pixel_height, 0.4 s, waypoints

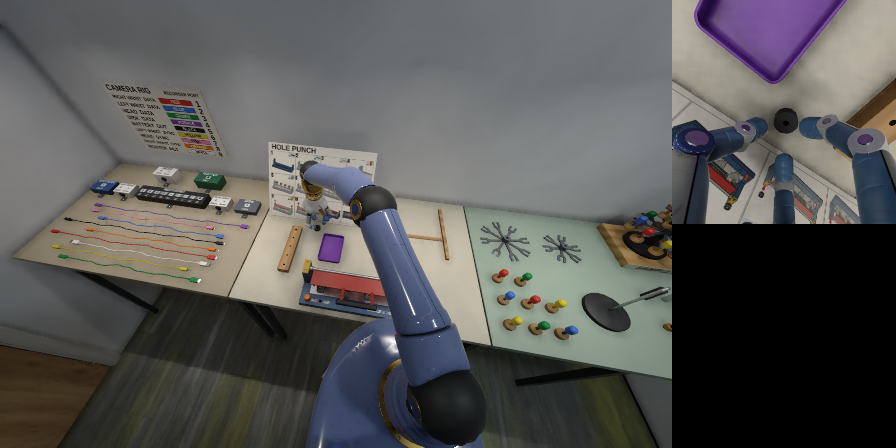R -76 740 591, 1 100 0, -100 1 2, 33, tips 0 -25 146, 21 12 146, -22 12 147. Base. Camera 790, 0 79 62, 100 0 0

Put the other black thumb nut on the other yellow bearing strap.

R316226019500500501499t500500500i500500500m500500500 B500500500
